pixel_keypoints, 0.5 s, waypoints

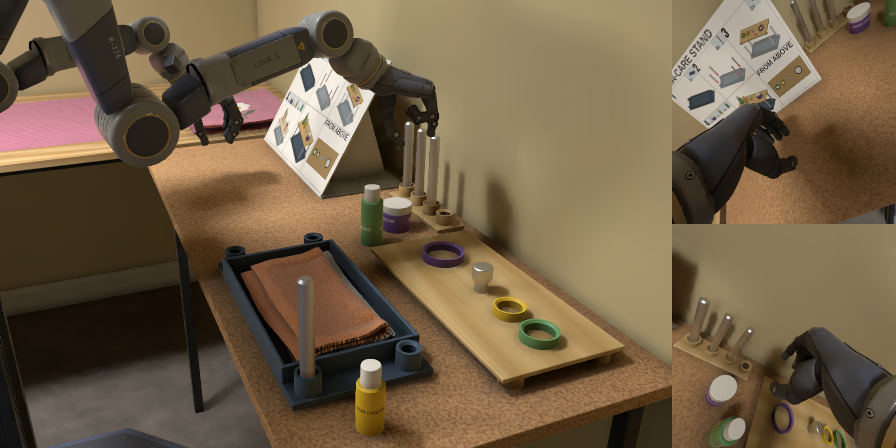R 131 -148 1124, 24 85 47, 91 -36 19, 25, tips 15 19 124, 15 74 126, 7 43 74, -10 40 66, -21 39 60. L -241 -175 1380, 0 91 41, -93 15 -32, 34, tips 15 -22 125, 21 -71 125, 4 -72 125, -13 -72 122, -28 -74 109. Base. Camera 521, -1 -91 -41

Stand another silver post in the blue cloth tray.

R579247575580352571604337573t500500500i500500500m500500500r500500499l499500500 L377282500369372501393368499t500500500i500500501m500499501r500500500l500500500 B500500500
